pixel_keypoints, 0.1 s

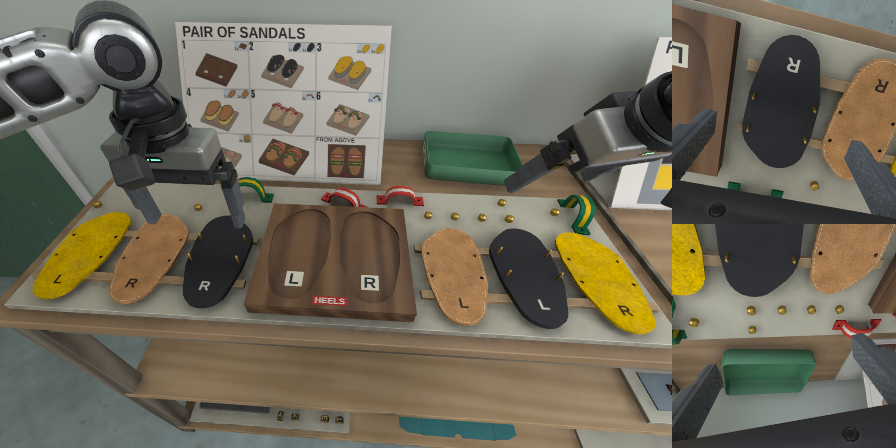R 293 -63 416, -12 28 95, -97 15 -17, 110. L -193 -12 425, 0 70 72, -100 -5 4, 110. Base. Head 3 46. Camera 426, 0 -70 -72

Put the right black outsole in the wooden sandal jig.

R801371528761464490673468509 L324370502313484501405490501 B500500500 E500500
